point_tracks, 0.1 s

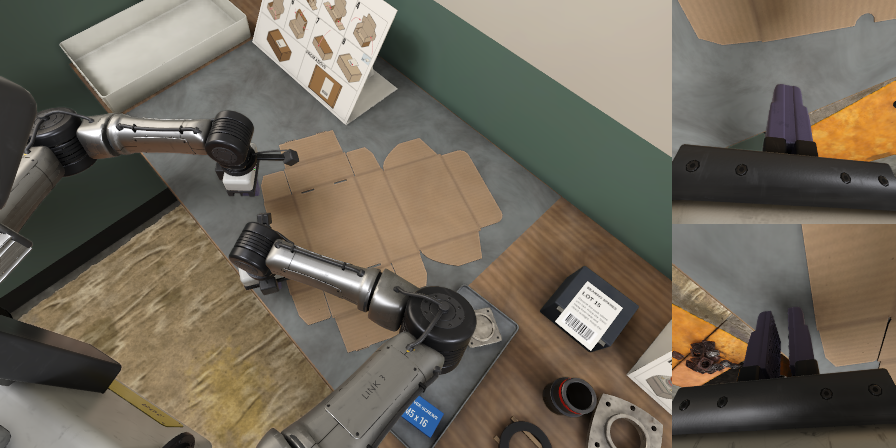R -136 120 882, 2 44 90, 97 -23 9, 12. L -185 -74 893, 2 45 89, -3 89 -45, 0. Base. Camera 878, -2 -44 -90
0: (260.5, 259.1, 0.774)
1: (263.5, 281.3, 0.880)
2: (278.1, 277.6, 0.883)
10: (236.0, 155.3, 0.786)
11: (248.3, 192.4, 0.889)
12: (249.5, 184.4, 0.897)
base: (0.000, 0.000, 0.000)

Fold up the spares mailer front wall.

0: (260.5, 258.6, 0.774)
1: (263.5, 280.9, 0.880)
2: (278.2, 277.3, 0.883)
10: (250.7, 156.6, 0.790)
11: (260.8, 193.1, 0.893)
12: (263.4, 185.1, 0.902)
